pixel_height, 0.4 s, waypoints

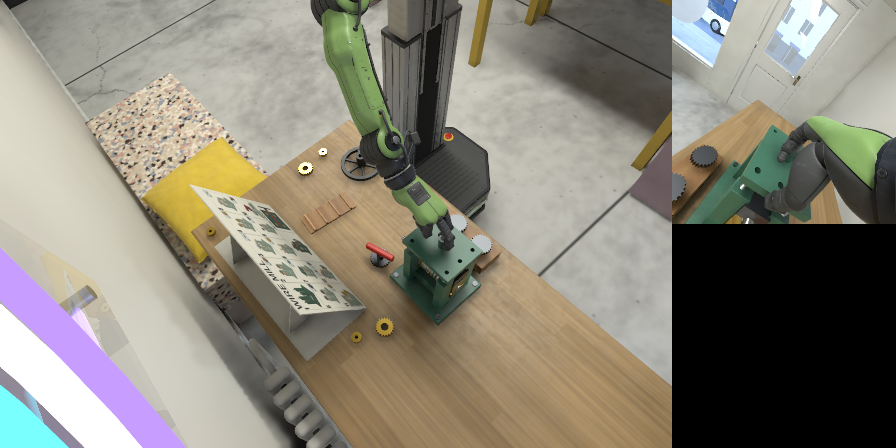R 109 855 461, 11 98 -17, 62 -20 -76, 55, tips 16 9 125, 22 66 123, 7 94 126, -10 43 56. Base. Camera 1071, -10 86 50, 99 11 0

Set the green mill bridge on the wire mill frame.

R431231215499500500485t501539491i500500500m499468491r500499501 B500500500
